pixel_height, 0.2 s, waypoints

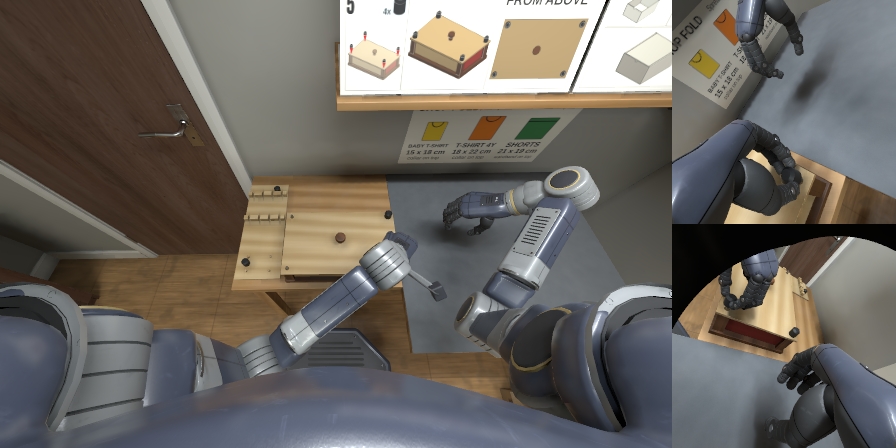R 336 576 317, 0 100 0, -92 0 38, 42, tips 15 18 124, 21 75 126, 4 76 126, -13 76 122, -27 78 110. L 161 606 230, 0 100 0, -58 0 -81, 14, tips 15 -31 125, 23 -60 125, 7 -59 125, -10 -43 56, -22 -42 51. Base. Head 0 60. Camera 723, 0 87 50, 100 0 0

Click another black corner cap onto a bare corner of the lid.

R459227148500500500499t500500500m500500500r500500500l500500500 L396262114500500500486t500479493i499506498m499511495r500500500l501501501 B500500500
